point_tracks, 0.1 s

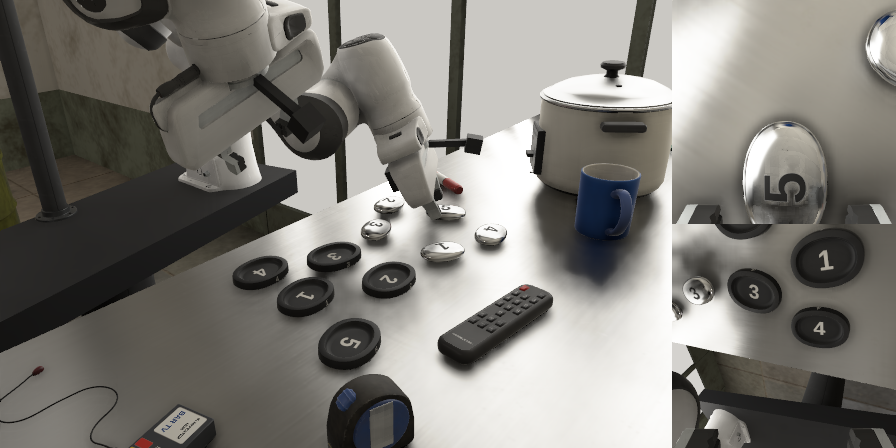R -86 -93 646, 15 67 73, -67 60 -42, 64. L 163 -37 928, 45 84 29, -20 42 -88, 62. Camera 387, -4 -91 -42
0: (230.3, 47.5, 0.559)
1: (285.9, 122.3, 0.664)
2: (232.2, 162.3, 0.628)
10: (403.7, 135.5, 0.893)
11: (432.8, 210.3, 0.892)
12: (435.2, 191.2, 0.965)

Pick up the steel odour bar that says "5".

0: (230.3, 47.5, 0.559)
1: (285.8, 122.3, 0.664)
2: (232.2, 162.3, 0.628)
10: (404.6, 141.2, 0.897)
11: (433.5, 215.7, 0.896)
12: (436.0, 196.3, 0.969)
